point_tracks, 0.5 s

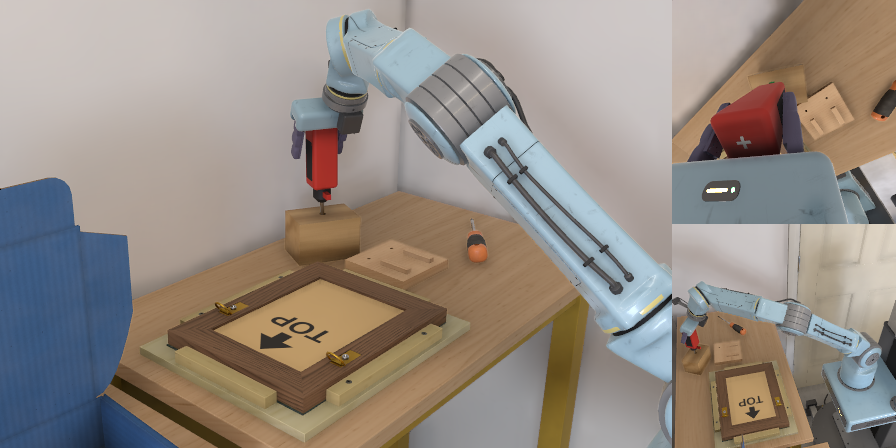R -2 -125 1343, -16 70 70, 93 -14 35, 58. Camera 543, 2 -93 -37
0: (346.5, 83.6, 1.259)
1: (310.5, 147.5, 1.329)
2: (356.1, 142.4, 1.357)

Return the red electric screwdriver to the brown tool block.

0: (350.4, 74.8, 1.250)
1: (313.9, 139.6, 1.319)
2: (359.8, 134.6, 1.347)
